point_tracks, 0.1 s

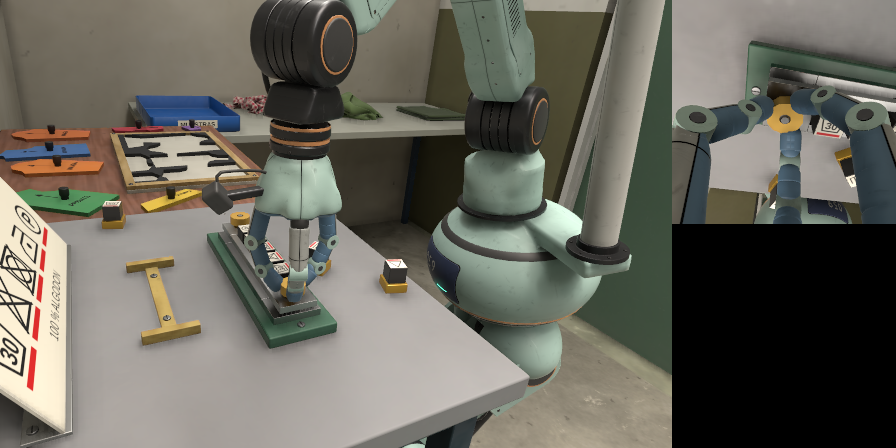R -48 65 519, -8 92 39, -14 -40 91, 20, tips 0 -17 146, 18 4 145, -12 14 145. Base. Camera 323, 8 -92 -39
0: (297.3, 178.5, 0.471)
1: (293.7, 289.9, 0.501)
2: (291.7, 271.8, 0.536)
3: (0.000, -0.017, 0.146)
4: (0.018, 0.004, 0.145)
5: (-0.012, 0.014, 0.145)
base: (0.000, 0.000, 0.000)

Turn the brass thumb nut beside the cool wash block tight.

0: (297.1, 177.1, 0.472)
1: (293.3, 290.7, 0.497)
2: (291.6, 268.5, 0.542)
3: (0.002, 0.014, 0.125)
4: (-0.027, 0.001, 0.113)
5: (0.013, -0.024, 0.114)
